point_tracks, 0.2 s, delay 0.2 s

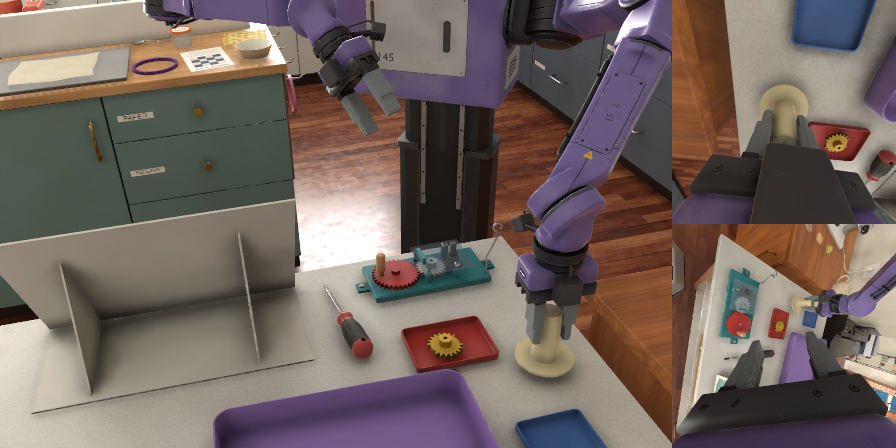R 70 -173 1102, 52 85 -7, 45 -35 -82, 60. L 304 151 973, 6 85 53, -99 13 -10, 33. Base. Camera 730, -6 -85 -52
0: (339.6, 54.2, 1.110)
1: (366.3, 127.4, 1.134)
2: (391.2, 103.9, 1.069)
10: (557.2, 259.9, 0.910)
11: (529.6, 331.5, 0.971)
12: (565.4, 326.1, 0.976)
base: (0.000, 0.000, 0.000)

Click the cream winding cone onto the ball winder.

0: (339.5, 53.9, 1.111)
1: (366.2, 127.0, 1.135)
2: (391.1, 103.5, 1.070)
10: (519.7, 191.0, 0.954)
11: (498.9, 262.4, 1.017)
12: (527.7, 259.5, 1.018)
